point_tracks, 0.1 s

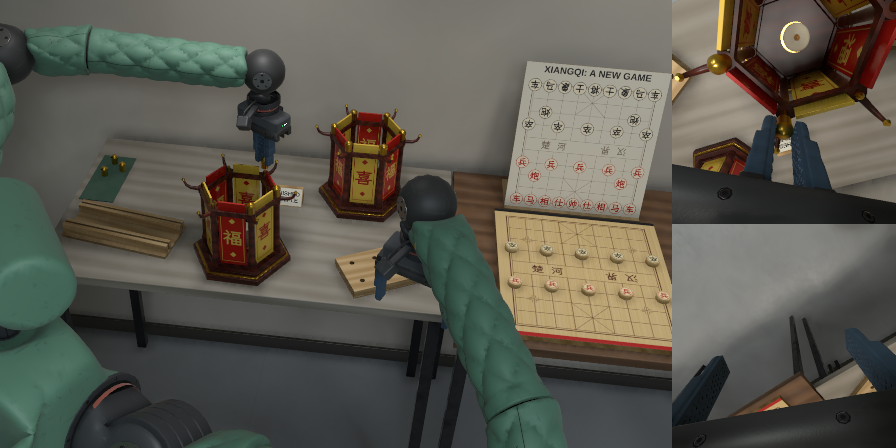R 126 133 1370, -4 78 62, -86 -35 38, 110. L -154 -144 1809, -4 78 63, -79 -41 45, 16. Base. Camera 1256, 4 -78 -63
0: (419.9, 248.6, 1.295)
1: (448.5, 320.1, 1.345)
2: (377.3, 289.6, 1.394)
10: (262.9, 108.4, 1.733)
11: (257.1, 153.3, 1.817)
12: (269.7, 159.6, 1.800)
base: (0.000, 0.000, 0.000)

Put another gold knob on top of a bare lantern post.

0: (420.0, 248.6, 1.295)
1: (448.5, 320.1, 1.345)
2: (377.4, 289.6, 1.394)
10: (262.7, 109.8, 1.736)
11: (259.7, 156.0, 1.815)
12: (266.6, 159.5, 1.806)
